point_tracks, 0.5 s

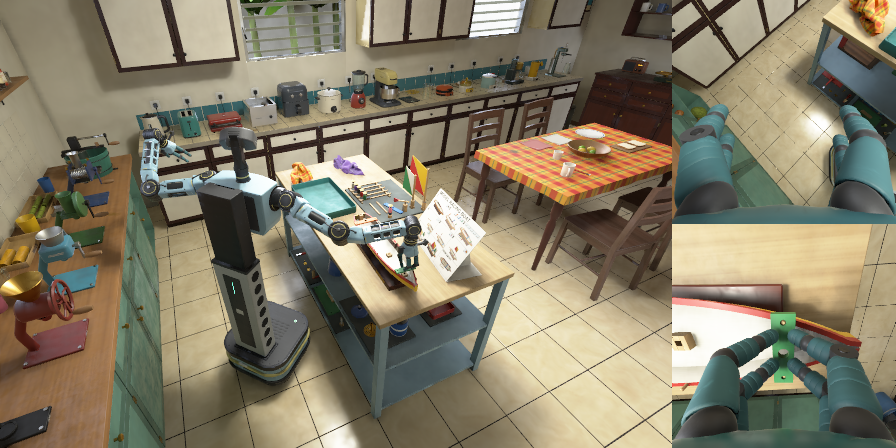R 322 190 1588, 2 83 56, 35 52 -78, 8, tips 19 -13 130, 19 12 130, -19 11 130, -19 -13 130. L -899 -391 2008, 19 29 94, 93 25 -27, 112, tips 19 66 131, 19 -66 131, -19 -66 131, -19 66 131. Base. Camera 1202, -2 -82 -57
0: (408.9, 244.0, 1.520)
1: (404.6, 263.2, 1.599)
2: (407.8, 267.1, 1.577)
3: (0.019, -0.013, 0.130)
4: (0.019, 0.012, 0.130)
5: (-0.019, 0.011, 0.130)
6: (-0.019, -0.013, 0.130)
10: (164.1, 144.0, 1.896)
11: (187.1, 156.8, 1.991)
12: (168.5, 152.2, 2.026)
13: (0.019, 0.066, 0.131)
14: (0.019, -0.066, 0.131)
15: (-0.019, -0.066, 0.131)
16: (-0.019, 0.066, 0.131)
base: (0.000, 0.000, 0.000)

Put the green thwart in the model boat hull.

0: (408.8, 244.8, 1.522)
1: (405.0, 264.5, 1.597)
2: (407.2, 267.2, 1.582)
3: (0.019, -0.003, 0.126)
4: (0.019, -0.004, 0.123)
5: (-0.019, -0.005, 0.123)
6: (-0.019, 0.002, 0.123)
base: (0.000, 0.000, -0.001)
